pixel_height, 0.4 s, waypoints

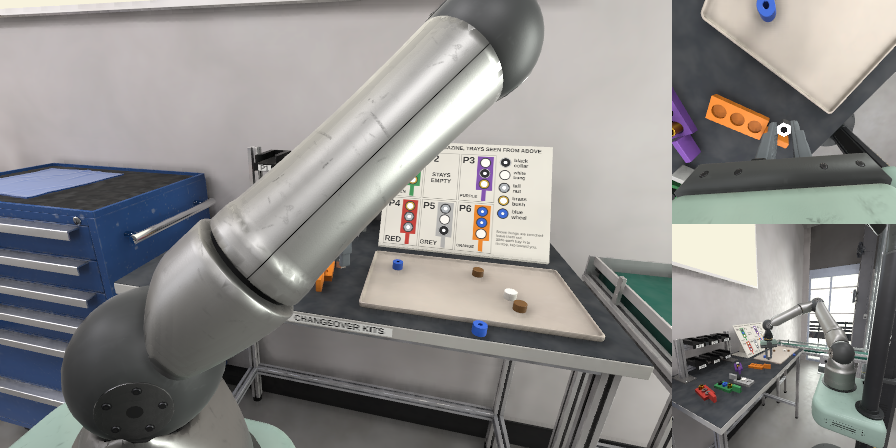R 15 316 659, 0 100 0, 46 0 -89, 18. Base. Camera 385, 0 35 94, 100 -1 0

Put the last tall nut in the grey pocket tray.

R272252067500477500482 B500500500
